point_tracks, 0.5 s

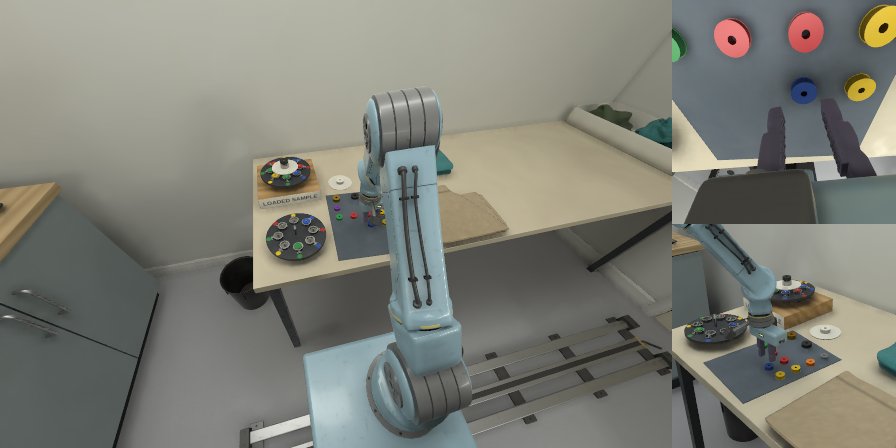R 108 -20 816, 0 67 75, 95 -23 20, 31. Camera 639, 0 -67 -74
0: (369.9, 190.5, 0.727)
1: (359.4, 218.7, 0.811)
2: (372.9, 215.5, 0.821)

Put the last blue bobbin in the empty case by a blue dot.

0: (371.1, 192.7, 0.737)
1: (360.6, 220.3, 0.821)
2: (373.9, 217.1, 0.832)
